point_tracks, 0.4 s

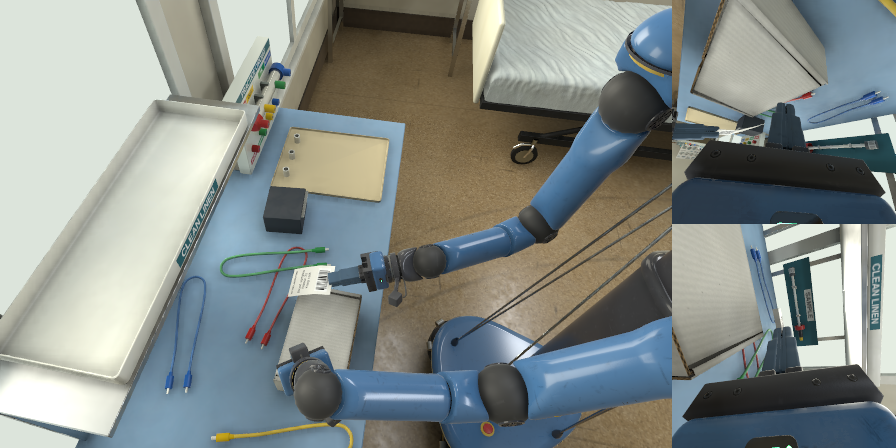R -5 129 959, -97 20 11, -21 -59 -78, 0. L -79 278 857, -23 7 97, -92 32 -24, 0. Base. Camera 1860, 1 -58 -81
0: (383.7, 268.8, 0.946)
1: (333.8, 280.5, 0.967)
2: (331.9, 276.2, 0.951)
10: (306.5, 373.1, 0.740)
11: (292.7, 358.5, 0.854)
12: (301.8, 354.6, 0.859)
base: (0.000, 0.000, 0.000)

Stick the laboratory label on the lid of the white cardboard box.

0: (394.0, 307.5, 0.896)
1: (341.0, 317.3, 0.919)
2: (339.2, 313.4, 0.903)
10: (306.5, 373.2, 0.740)
11: (291.6, 359.0, 0.854)
12: (302.9, 354.2, 0.860)
